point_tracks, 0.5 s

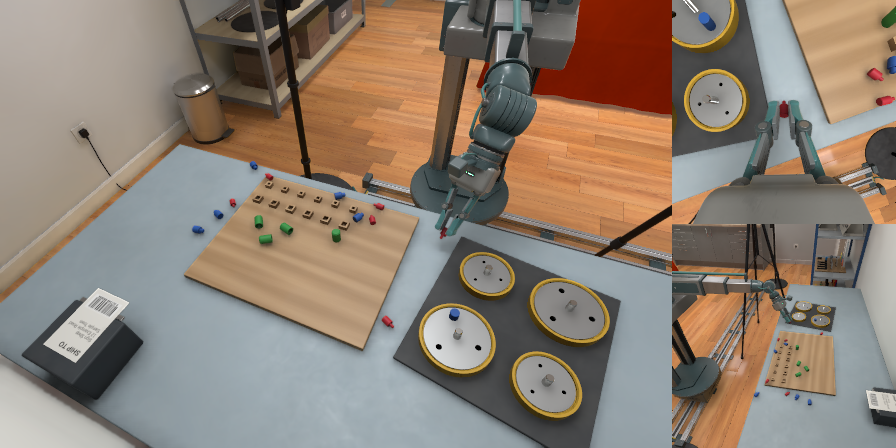R 217 3 743, -34 86 37, -72 -49 49, 11. Base. Camera 633, -7 -66 -75
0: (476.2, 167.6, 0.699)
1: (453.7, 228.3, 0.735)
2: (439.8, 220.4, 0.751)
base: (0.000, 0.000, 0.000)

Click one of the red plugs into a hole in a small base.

0: (478.2, 210.1, 0.582)
1: (473.5, 254.2, 0.673)
2: (463.5, 248.2, 0.683)
